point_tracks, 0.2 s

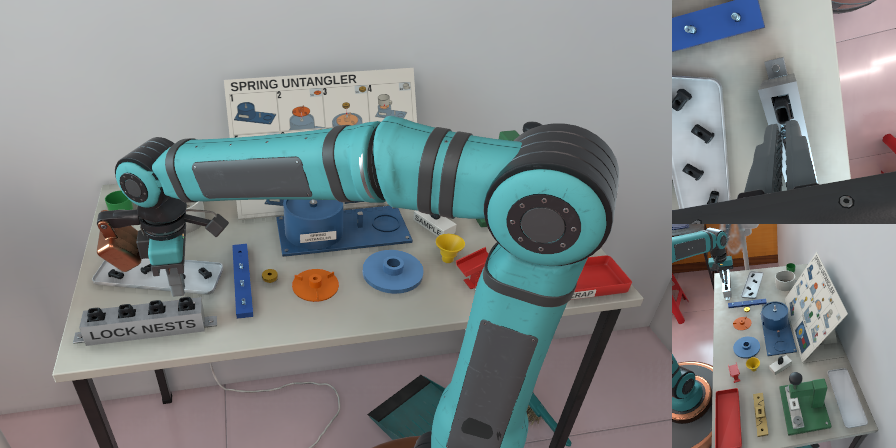R -267 104 988, -1 80 60, 17 59 -79, 6. Base. Camera 771, 0 -80 -60
0: (164.7, 228.3, 0.916)
1: (177.0, 279.9, 0.998)
2: (176.4, 290.2, 0.978)
base: (0.000, 0.000, 0.000)

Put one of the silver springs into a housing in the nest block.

0: (164.2, 229.1, 0.915)
1: (176.4, 280.6, 0.997)
2: (175.8, 291.3, 0.976)
